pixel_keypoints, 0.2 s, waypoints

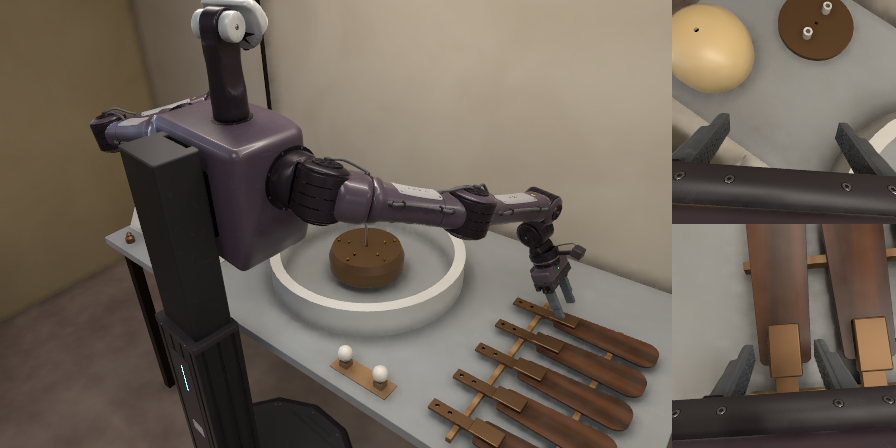R 565 202 1291, 42 89 18, -64 43 -64, 61. L -269 -181 1646, 13 43 89, 98 5 -17, 110. Base. Camera 944, -4 -85 -53

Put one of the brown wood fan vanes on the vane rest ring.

R712567502734617502723643503 L403381501434414500395412500 B500501500
